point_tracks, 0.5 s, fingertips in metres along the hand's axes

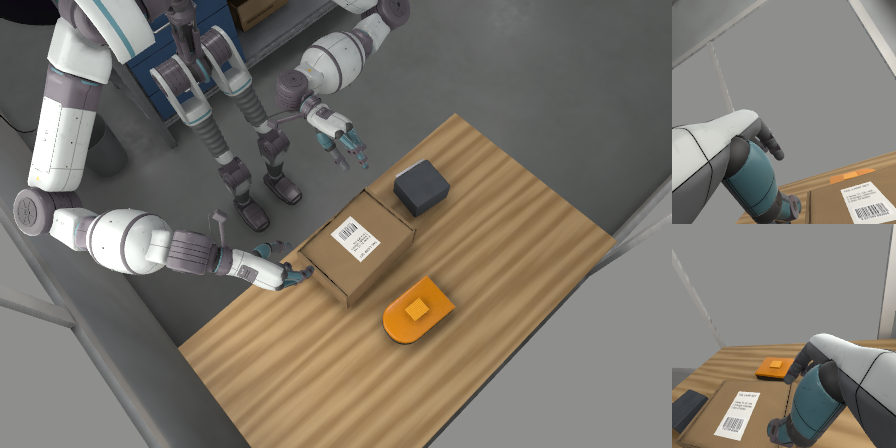R -94 83 1126, 57 -17 80, 67 65 -35, 38, tips 21 18 153, 21 98 154, 9 55 93. L 45 -153 1205, 50 79 37, -55 -4 83, 39, tips 21 -17 153, 22 -98 154, 8 -54 93. Base. Camera 1287, -5 -39 -92
0: (260.4, 270.5, 1.029)
1: (287.8, 249.8, 1.136)
2: (303.6, 266.4, 1.116)
3 thumb: (0.021, 0.018, 0.153)
4 index: (0.021, 0.098, 0.154)
5 middle: (0.009, 0.055, 0.093)
10: (328.9, 122.3, 1.161)
11: (346.0, 163.8, 1.230)
12: (359.5, 162.2, 1.181)
13 thumb: (0.021, -0.017, 0.153)
14 index: (0.022, -0.098, 0.154)
15 middle: (0.008, -0.054, 0.093)
base: (0.000, 0.000, 0.000)

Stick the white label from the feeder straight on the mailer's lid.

done
